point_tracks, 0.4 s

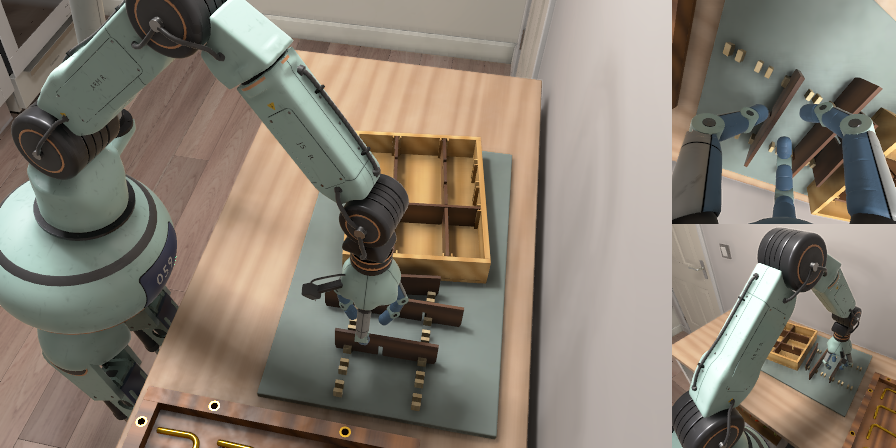R 48 153 1141, -1 68 73, 20 -72 67, 39, tips 0 -28 146, 24 14 146, -24 14 147. Base. Camera 1024, 0 -68 -73
0: (369.1, 272.7, 1.053)
1: (362.7, 336.8, 1.121)
2: (369.2, 306.2, 1.161)
3: (0.000, -0.028, 0.146)
4: (0.024, 0.014, 0.146)
5: (-0.024, 0.014, 0.147)
base: (0.000, 0.000, 0.000)

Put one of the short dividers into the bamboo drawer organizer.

0: (368.9, 276.8, 1.060)
1: (363.1, 337.8, 1.131)
2: (368.5, 312.2, 1.164)
3: (0.000, -0.024, 0.146)
4: (0.020, 0.012, 0.146)
5: (-0.019, 0.011, 0.146)
